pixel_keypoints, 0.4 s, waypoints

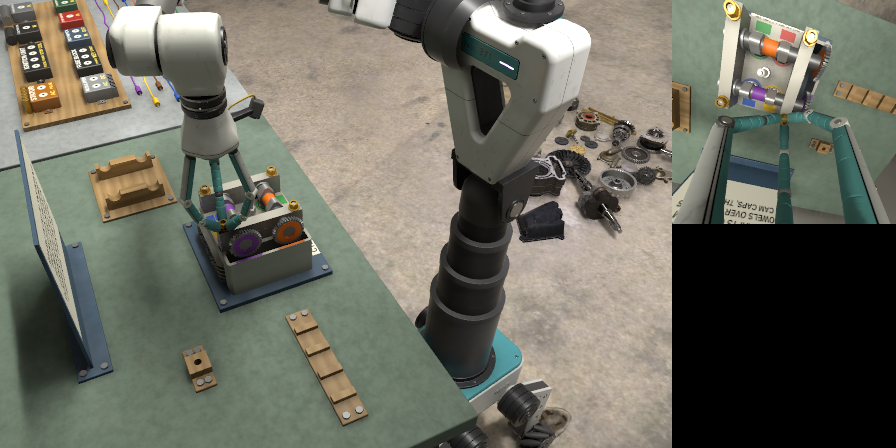R -175 -4 958, -1 74 67, 21 66 -72, 8, tips 0 -10 198, 9 6 198, -9 6 199. Camera 777, 0 -74 -68

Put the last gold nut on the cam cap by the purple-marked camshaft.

R377400499386487498387502502t500509497i487493495m513492494
